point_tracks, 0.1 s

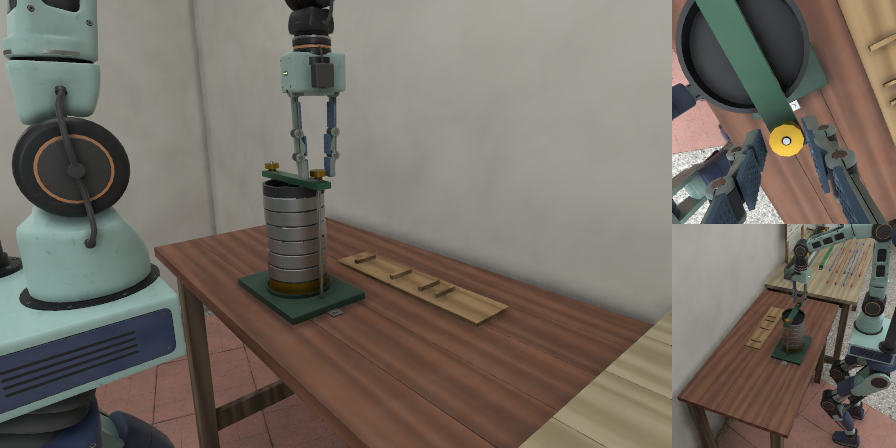R -34 -104 735, 3 96 27, 91 -14 40, 37. Base. Camera 373, -2 -96 -27
0: (312.7, 92.8, 0.702)
1: (300.1, 165.5, 0.723)
2: (330.2, 162.9, 0.746)
base: (0.000, 0.000, 0.000)

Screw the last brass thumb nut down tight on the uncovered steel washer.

0: (312.5, 92.9, 0.702)
1: (304.4, 166.4, 0.713)
2: (326.0, 162.2, 0.756)
